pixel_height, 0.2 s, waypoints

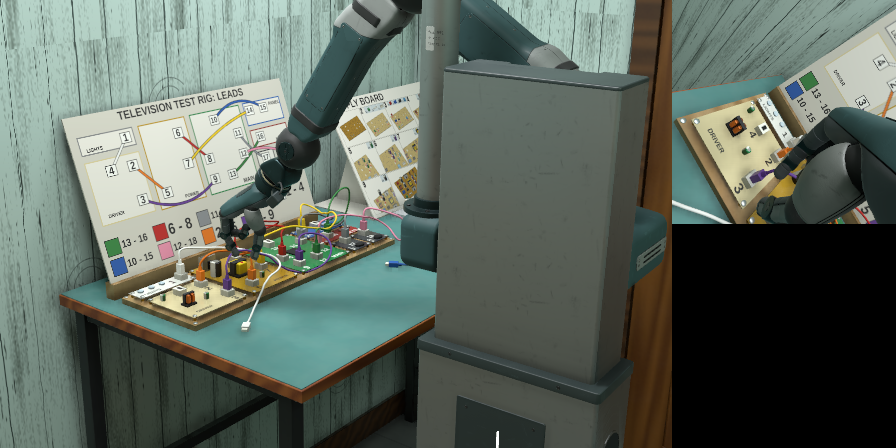R -165 581 1617, 4 99 12, -93 -1 38, 12, tips 15 28 124, 16 65 125, 6 44 75. Base. Camera 698, 0 31 95, 100 0 0

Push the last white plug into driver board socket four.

R244287071500492499499t500500500i500500500m500500500 B500500500
